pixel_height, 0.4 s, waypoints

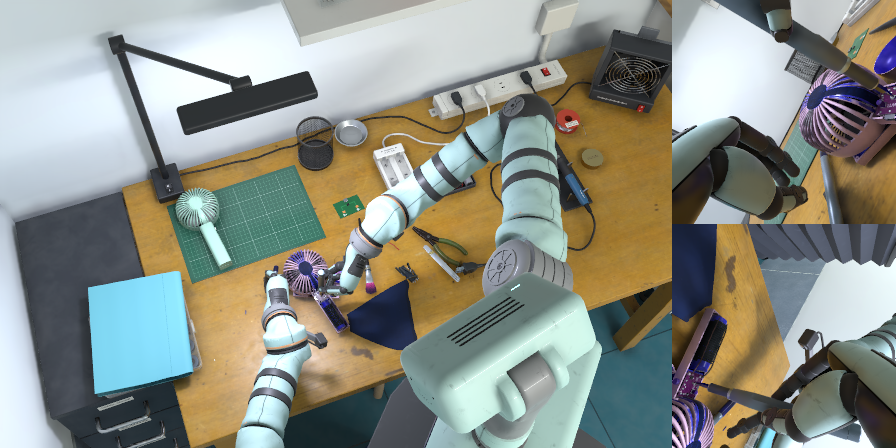R -22 1341 604, -71 69 13, -7 11 -99, 1, tips 12 30 104, 13 49 106, 5 38 53. L -125 1406 616, -28 88 38, 5 41 -91, 9, tips 12 -29 104, 17 -50 105, 4 -50 105. Camera 1460, 0 88 48, 100 0 0

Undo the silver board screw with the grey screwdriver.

R322281118501466496499t503514495i502485495m500500500 L271290054500500500499t500500500i501500501m500500500
